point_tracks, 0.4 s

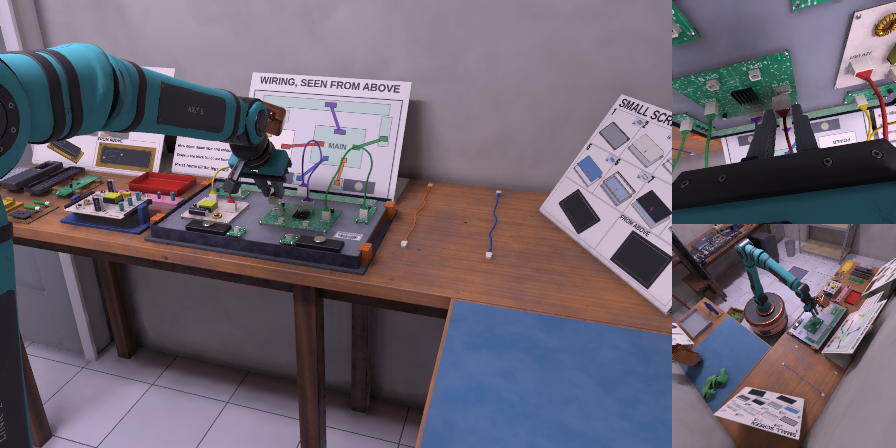R -132 -69 1183, 17 51 84, -95 -13 27, 21. Base. Camera 1347, -1 -90 -44
0: (255.6, 155.3, 1.082)
1: (281.3, 191.3, 1.177)
2: (263.4, 189.1, 1.188)
base: (0.000, 0.000, 0.000)

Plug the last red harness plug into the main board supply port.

0: (257.1, 155.3, 1.089)
1: (277.9, 190.5, 1.187)
2: (269.3, 189.5, 1.193)
